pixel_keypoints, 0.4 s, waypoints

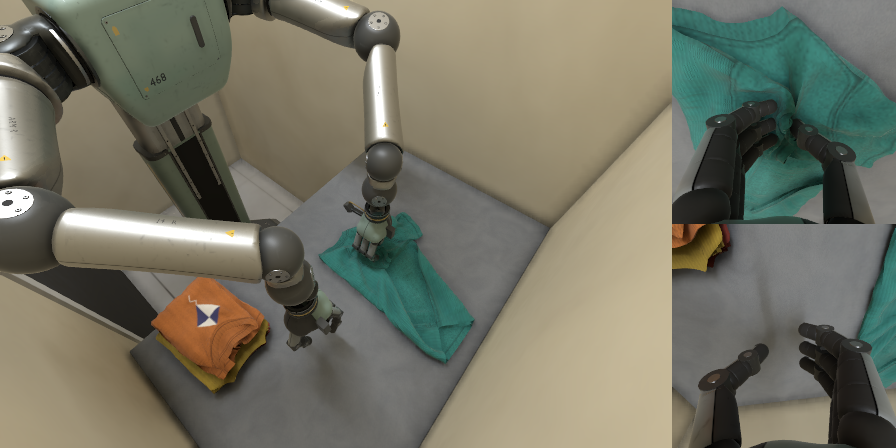R -42 225 679, 12 59 80, 68 -64 37, 35, tips 0 -27 145, 23 25 147, 0 25 146, -23 25 147. L 103 66 882, 4 61 79, 68 -60 42, 12, tips 0 14 145, 23 -17 146, 0 -16 147, -23 -14 147. Base. Camera 785, -2 -57 -82

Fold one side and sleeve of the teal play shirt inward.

R468624500469673499489641502t500500500i500500500m500501500r500500500 L539496499538532497533539503t500492500i500507500m500508500r500508500 B500500500
